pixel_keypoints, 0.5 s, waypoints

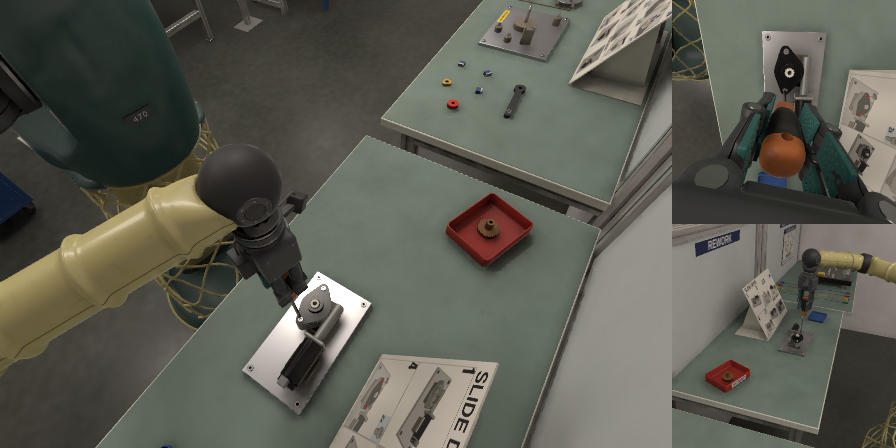R -82 90 585, 8 56 82, 64 60 -47, 30. Camera 746, -8 -56 -83

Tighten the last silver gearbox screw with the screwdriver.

R428526499434588479459583520
